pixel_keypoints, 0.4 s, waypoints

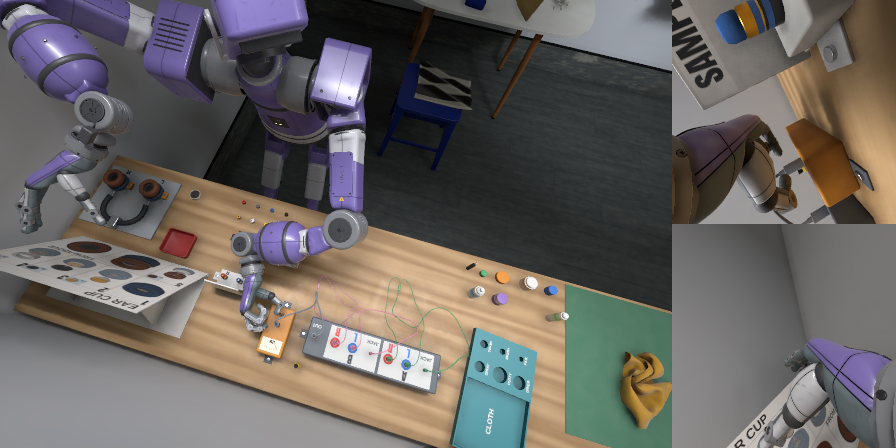R -516 -1 595, 4 96 29, -97 10 -22, 96, tips 15 -12 123, 21 106 124, 4 106 125, -13 107 122. L -166 264 842, 75 66 -2, 64 -72 28, 17, tips 15 -25 107, 17 -70 107, 6 -43 68, -10 -42 60. Base. Camera 961, 5 -38 -92

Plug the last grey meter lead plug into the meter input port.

R212402501 L393572428431611463419630461t501500500i500499501m500499505r500501505
